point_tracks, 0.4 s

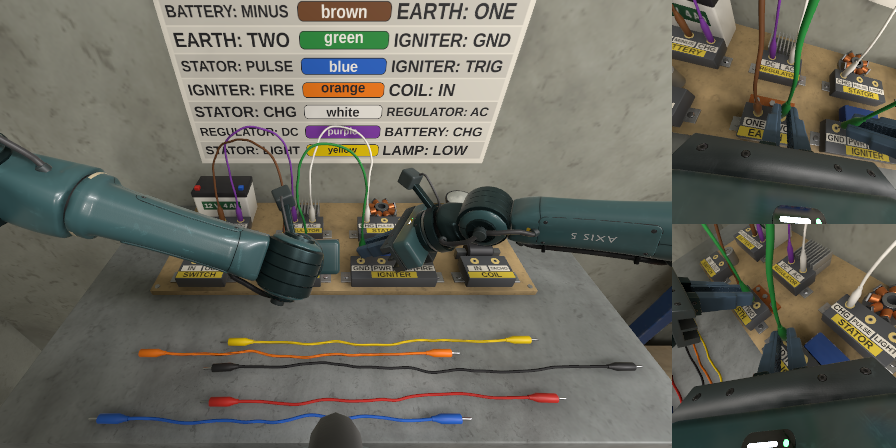R 55 42 560, -67 25 70, 49 -56 67, 10. L -51 46 556, 0 0 100, 100 0 0, 10. Base. Head 0 40. Camera 468, 0 -76 -64
0: (425.5, 231.0, 0.476)
1: (362.6, 252.2, 0.550)
2: (369.9, 241.8, 0.570)
10: (298.0, 256.6, 0.436)
11: (314.3, 249.4, 0.556)
12: (297.1, 249.4, 0.556)
base: (0.000, 0.000, 0.000)
head: (-0.001, 0.701)

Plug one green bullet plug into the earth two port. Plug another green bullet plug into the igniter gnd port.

0: (423.6, 235.7, 0.483)
1: (363.0, 254.2, 0.560)
2: (367.8, 247.2, 0.574)
10: (299.5, 260.0, 0.443)
11: (312.5, 252.1, 0.563)
12: (301.1, 252.2, 0.563)
